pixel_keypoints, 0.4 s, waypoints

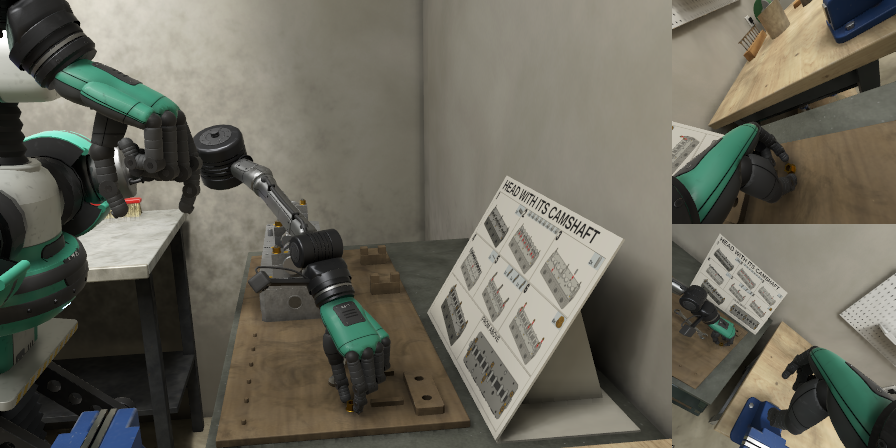R -175 -22 602, 5 97 25, 100 -6 6, 30, tips 15 16 125, 15 78 126, 6 44 74, -10 40 66, -22 39 59. L 22 244 879, 7 97 21, -49 -15 86, 10, tips 15 -29 124, 16 -64 125, 6 -44 74, -10 -40 66, -21 -39 60. Base. Camera 1341, -5 -97 -26

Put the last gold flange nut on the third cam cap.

R302272501289467500347462501t500500500m500500500r500500500l500500500 L509639500510756497519765504t500495500i499504500m500500500r500500500l500500500 B500500500
